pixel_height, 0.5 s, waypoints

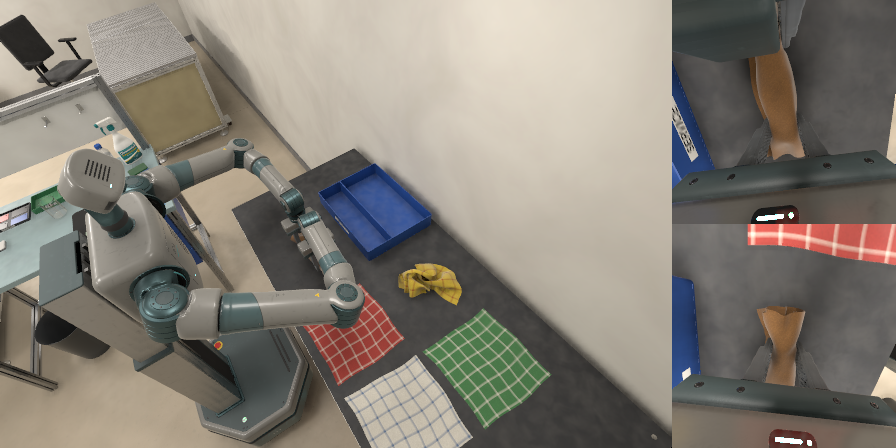R -206 1134 739, 0 100 0, -86 0 -51, 38. L -278 1134 849, 0 100 0, -86 0 -51, 44. Base. Camera 1150, -10 77 63, 99 13 0

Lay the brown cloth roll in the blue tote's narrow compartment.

R321262025500501500495 L305240025500501500495
